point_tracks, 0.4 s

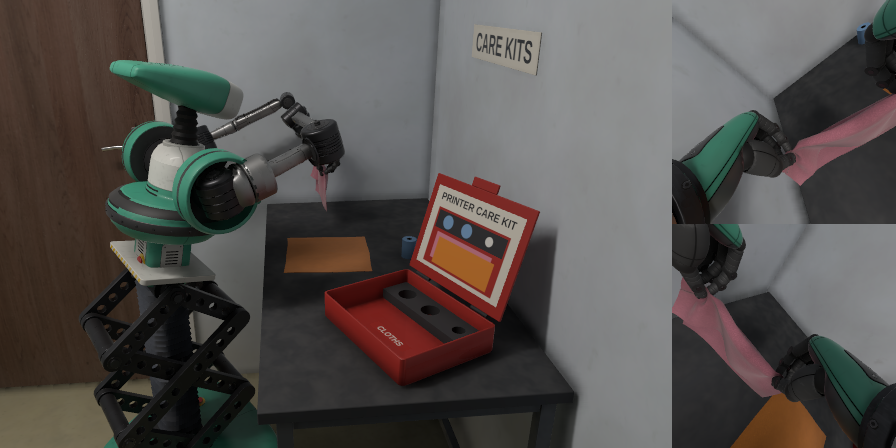R -34 -168 1815, 1 93 37, 92 -16 36, 0, tips 20 38 124, 22 53 122, 5 46 116, -11 42 110, -22 45 101. L -55 -241 1982, 2 93 37, -99 7 -13, 0, tips 18 -38 125, 20 -52 121, 5 -45 116, -11 -42 111, -22 -45 101. Base. Camera 716, 0 -93 -37
0: (323.7, 134.3, 1.771)
1: (321.6, 171.3, 1.812)
2: (327.3, 170.5, 1.819)
3: (0.020, 0.038, 0.124)
4: (0.022, 0.053, 0.122)
5: (0.005, 0.046, 0.116)
6: (-0.011, 0.042, 0.110)
7: (-0.022, 0.045, 0.101)
10: (318.3, 120.9, 1.938)
11: (316.6, 154.9, 1.981)
12: (322.2, 154.6, 1.984)
13: (0.018, -0.038, 0.125)
14: (0.020, -0.052, 0.121)
15: (0.005, -0.045, 0.116)
16: (-0.011, -0.042, 0.111)
17: (-0.022, -0.045, 0.101)
base: (0.000, 0.000, 0.000)

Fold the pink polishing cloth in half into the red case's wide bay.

0: (341.0, 137.6, 1.688)
1: (338.1, 176.4, 1.728)
2: (343.7, 175.5, 1.737)
3: (0.021, 0.051, 0.120)
4: (0.020, 0.042, 0.117)
5: (0.005, 0.043, 0.114)
7: (-0.023, 0.046, 0.101)
10: (326.7, 123.9, 1.847)
11: (324.7, 159.7, 1.889)
12: (330.5, 159.2, 1.893)
13: (0.019, -0.051, 0.120)
14: (0.020, -0.042, 0.116)
15: (0.005, -0.043, 0.114)
17: (-0.022, -0.045, 0.102)
